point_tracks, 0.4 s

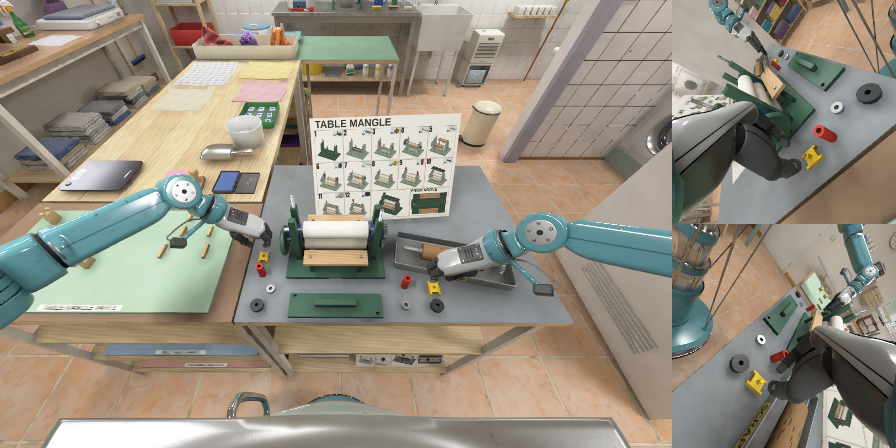R 246 125 577, 0 50 86, -100 0 1, 8, tips 15 29 124, 16 59 124, 6 44 73. L -200 51 638, 0 50 86, -100 -1 1, 14, tips 15 -25 124, 15 -64 125, 6 -44 74. Base. Head 0 50. Camera 594, 0 -64 -77
0: (463.5, 256.6, 0.473)
1: (446.5, 276.5, 0.577)
2: (434.7, 276.4, 0.577)
3: (0.015, 0.029, 0.124)
4: (0.016, 0.059, 0.124)
5: (0.006, 0.044, 0.073)
10: (242.2, 218.9, 0.534)
11: (250.9, 242.9, 0.638)
12: (263.9, 243.0, 0.638)
13: (0.015, -0.025, 0.124)
14: (0.015, -0.064, 0.125)
15: (0.006, -0.044, 0.074)
base: (0.000, 0.000, 0.000)
head: (-0.001, 0.874)

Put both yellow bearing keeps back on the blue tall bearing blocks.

0: (460.8, 260.8, 0.484)
1: (445.1, 279.5, 0.588)
2: (432.4, 279.4, 0.588)
3: (0.015, 0.029, 0.125)
4: (0.015, 0.065, 0.125)
5: (0.006, 0.044, 0.074)
10: (244.6, 223.4, 0.546)
11: (254.1, 246.2, 0.650)
12: (264.0, 246.3, 0.650)
13: (0.015, -0.029, 0.125)
14: (0.015, -0.065, 0.125)
head: (-0.003, 0.874)
